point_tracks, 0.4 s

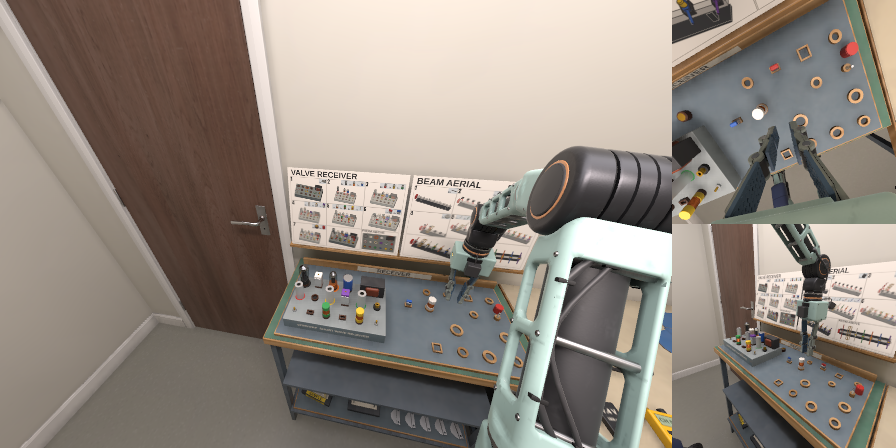R 373 222 704, -1 84 54, 93 20 -30, 21. Base. Camera 713, 0 -84 -55
0: (466.7, 265.8, 0.639)
1: (447.1, 292.0, 0.711)
2: (461.5, 296.0, 0.698)
base: (0.000, 0.000, 0.000)

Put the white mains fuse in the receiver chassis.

0: (500.0, 268.2, 0.648)
1: (477.4, 293.6, 0.720)
2: (492.4, 298.0, 0.706)
